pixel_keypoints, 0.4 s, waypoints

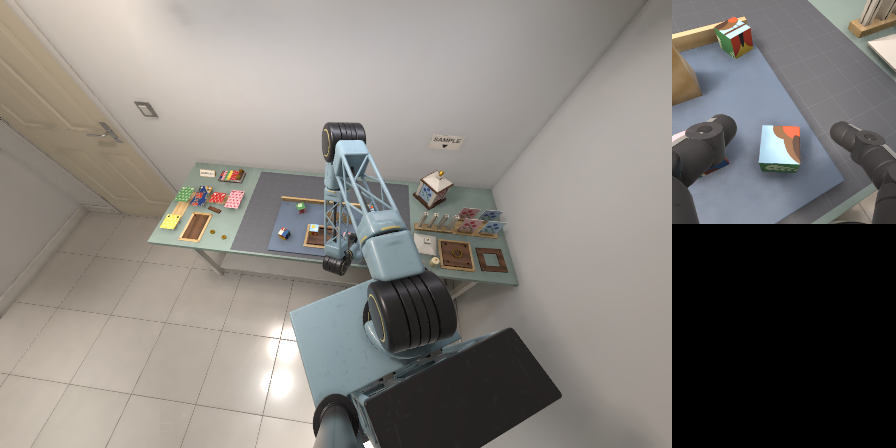R 135 89 1189, 49 -25 84, 80 50 -32, 85, tips 0 -55 176, 30 124 157, 0 53 178, -30 125 157. Base. Head -22 57. Camera 1153, 0 -54 -84

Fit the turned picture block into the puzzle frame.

R516541524520522518532535526t500516500m500484500r500500501 B500500500
